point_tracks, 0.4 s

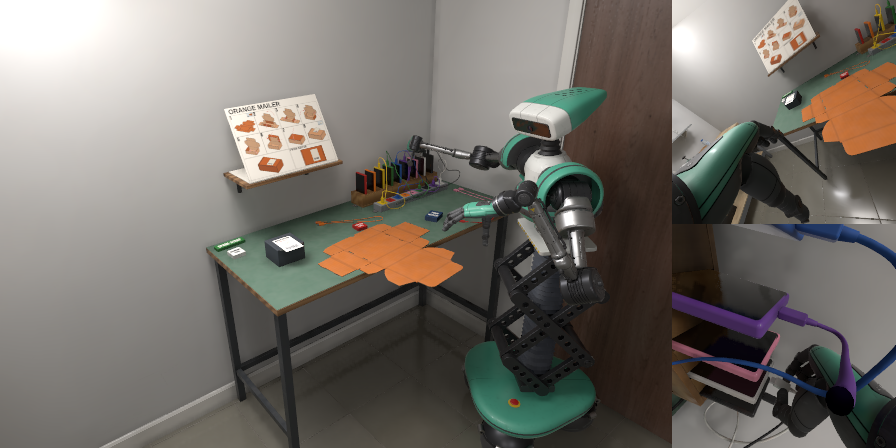R 453 -387 2531, 71 11 70, -65 -30 70, 2, tips 18 35 106, 19 58 107, 7 45 63, -11 43 56, -22 42 51. L 387 29 1417, -19 82 54, 83 43 -36, 96, tips 15 12 123, 21 -106 124, 4 -106 125, -13 -107 122, -28 -104 102. Base. Camera 1763, -4 -91 -42
0: (407.1, 144.7, 2.447)
1: (422.4, 150.2, 2.523)
2: (419.2, 149.4, 2.539)
3: (0.018, 0.035, 0.106)
4: (0.019, 0.058, 0.107)
5: (0.007, 0.045, 0.063)
6: (-0.011, 0.043, 0.056)
7: (-0.022, 0.042, 0.051)
10: (480.1, 198.3, 1.353)
11: (484.3, 241.4, 1.396)
12: (447.9, 224.3, 1.438)
13: (0.015, 0.012, 0.123)
14: (0.021, -0.106, 0.124)
15: (0.004, -0.106, 0.125)
16: (-0.013, -0.107, 0.122)
17: (-0.028, -0.104, 0.102)
base: (0.000, 0.000, 0.000)

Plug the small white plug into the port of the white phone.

0: (407.1, 145.0, 2.448)
1: (422.3, 150.6, 2.524)
2: (419.4, 150.0, 2.538)
3: (0.018, 0.040, 0.104)
4: (0.019, 0.053, 0.105)
5: (0.007, 0.045, 0.062)
6: (-0.010, 0.043, 0.056)
7: (-0.022, 0.042, 0.050)
